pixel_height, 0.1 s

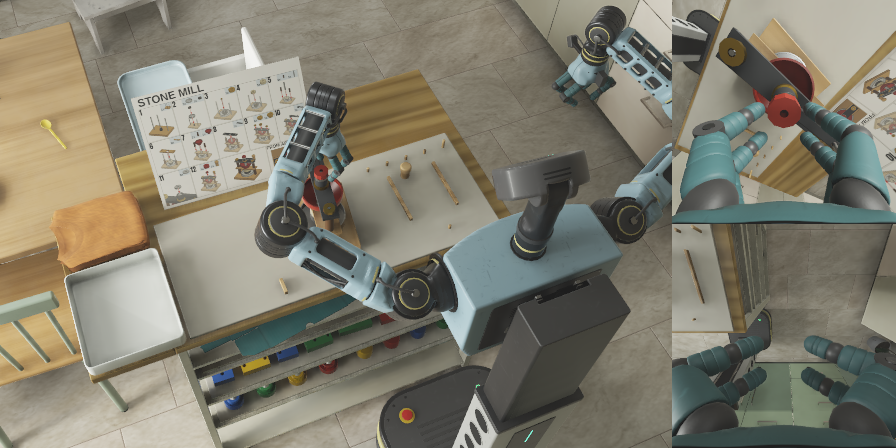R 571 1351 1244, 0 100 0, 92 0 38, 34, tips 19 -25 109, 19 25 110, -19 25 109, -19 -26 110. L -16 1424 1100, 0 100 0, -84 0 55, 39, tips 19 28 131, 19 -28 131, -19 -27 131, -19 27 131. Base. Camera 1649, 0 83 55, 100 -1 0

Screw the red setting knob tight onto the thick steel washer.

R577098298t500499500i500500500m500500500r500500500 L320164225500427500500t500500500i500500500m500500500r500500500 B500500500
